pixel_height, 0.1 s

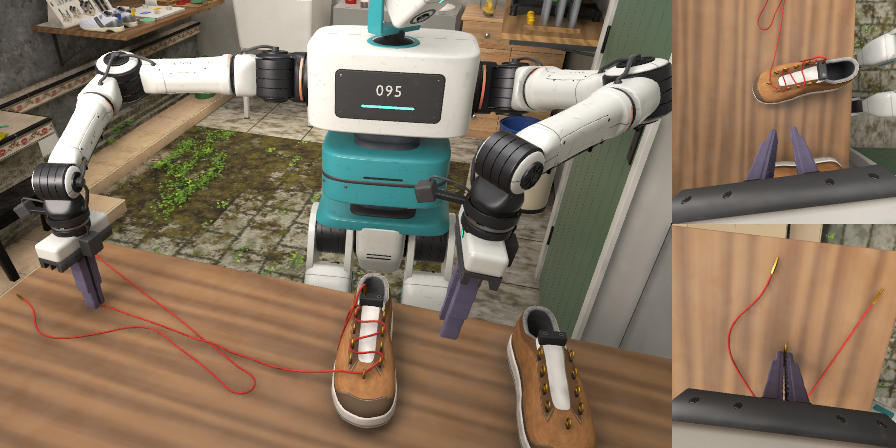R -459 683 777, 0 100 0, 33 0 94, 4. L 170 529 561, -14 99 2, 13 0 99, 24. Base. Camera 695, 1 54 84, 100 -1 0

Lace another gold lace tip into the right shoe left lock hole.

R093292030500497501502 L441321164502500499500 B500500500
